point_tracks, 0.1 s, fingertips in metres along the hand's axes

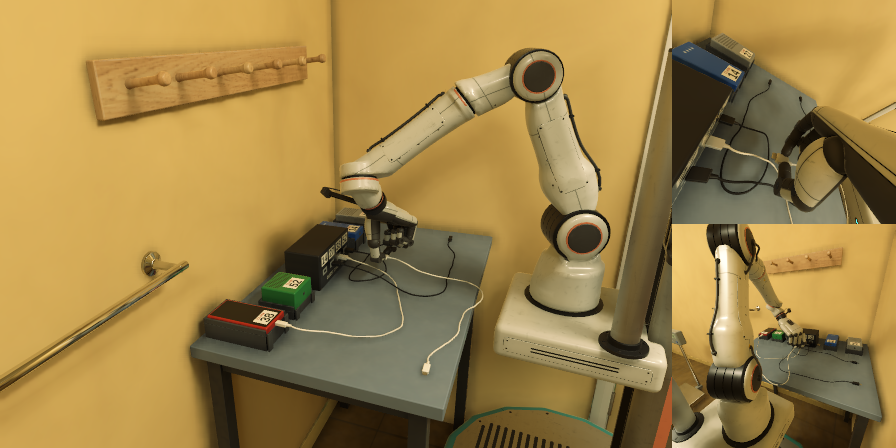R 129 94 1311, 4 93 36, 63 -30 72, 1, tips 21 51 154, 27 83 156, 9 64 89, -14 61 80, -31 59 72. Base. Camera 620, -2 -93 -36
0: (383.8, 216.1, 1.268)
1: (381.7, 260.1, 1.303)
2: (386.2, 257.2, 1.319)
3 thumb: (0.021, 0.051, 0.154)
4 index: (0.027, 0.083, 0.156)
5 middle: (0.009, 0.064, 0.089)
6 ring: (-0.014, 0.061, 0.080)
7 little: (-0.031, 0.059, 0.072)
base: (0.000, 0.000, 0.000)

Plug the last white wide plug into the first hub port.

0: (369.2, 223.3, 1.241)
1: (367.5, 268.0, 1.276)
2: (370.9, 264.9, 1.292)
3 thumb: (0.026, 0.075, 0.139)
4 index: (0.031, 0.059, 0.140)
6 ring: (-0.015, 0.061, 0.079)
